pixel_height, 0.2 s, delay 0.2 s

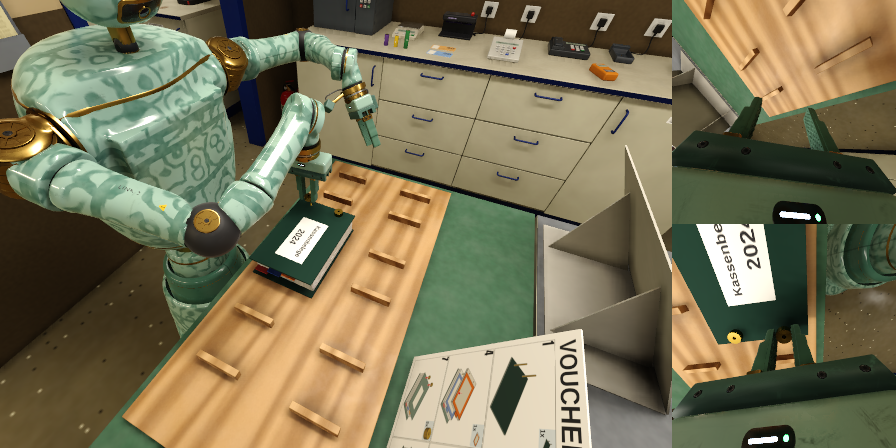R -61 505 592, 1 100 0, -94 1 35, 21. L 108 457 770, 40 84 -37, -17 47 87, 59. Base. Camera 609, 1 72 70, 100 -2 0

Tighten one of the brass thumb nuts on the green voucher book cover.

R310197089500500500493 L371141152 B500500500
